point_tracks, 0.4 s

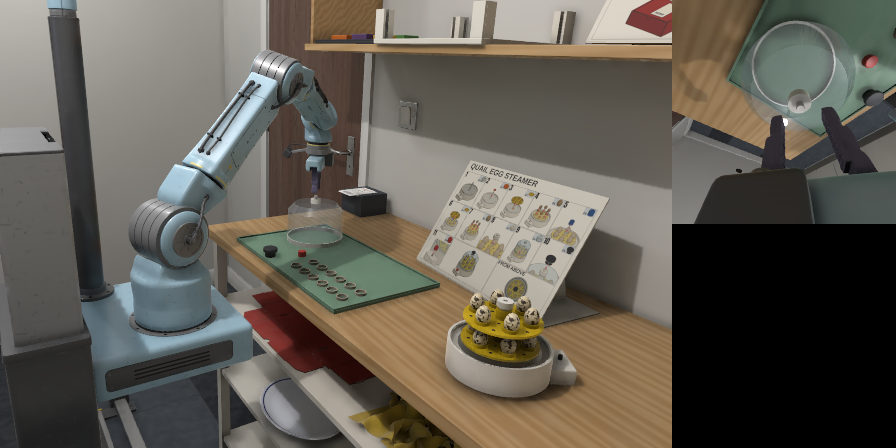R -54 -111 1533, -4 96 29, -12 29 -95, 38. Base. Camera 514, 4 -95 -30
0: (317.5, 142.1, 1.498)
1: (317.6, 182.0, 1.561)
2: (314.5, 186.4, 1.506)
base: (0.000, 0.000, 0.000)

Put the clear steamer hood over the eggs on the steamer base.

0: (317.7, 143.1, 1.498)
1: (317.8, 182.9, 1.561)
2: (314.7, 187.4, 1.506)
